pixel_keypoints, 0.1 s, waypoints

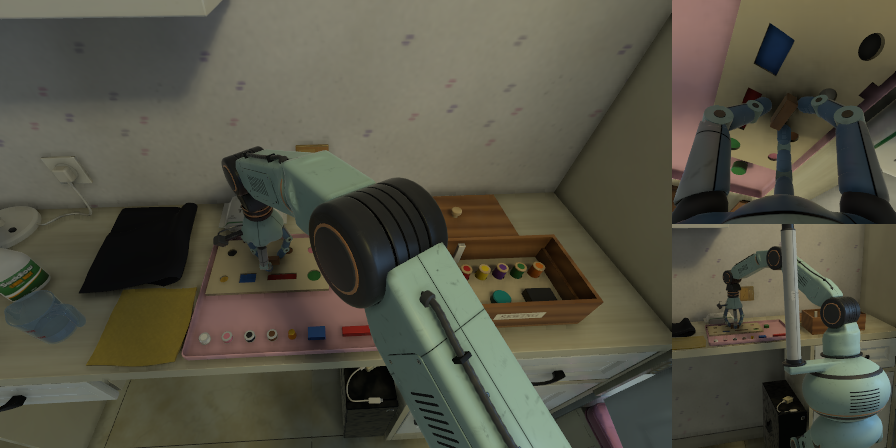R -158 81 739, 0 71 71, -5 -71 71, 35, tips 0 -25 147, 23 13 146, -22 13 147. Base. Head -3 46. Camera 617, 0 -70 -72

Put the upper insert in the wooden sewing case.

R425496502432561505435538498t500503500i497499500m503498500 B500500500
